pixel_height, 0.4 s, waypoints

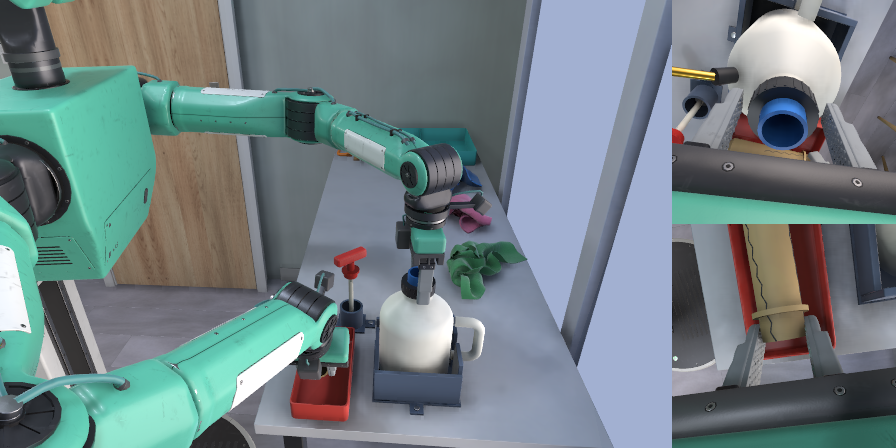R -48 587 577, 4 90 44, 100 0 -9, 36. L 129 478 658, -2 100 0, -1 0 -100, 70. Base. Camera 685, -1 48 88, 100 3 0

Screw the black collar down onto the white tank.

R317366098500500500488 L419267237500501499480 B500500500
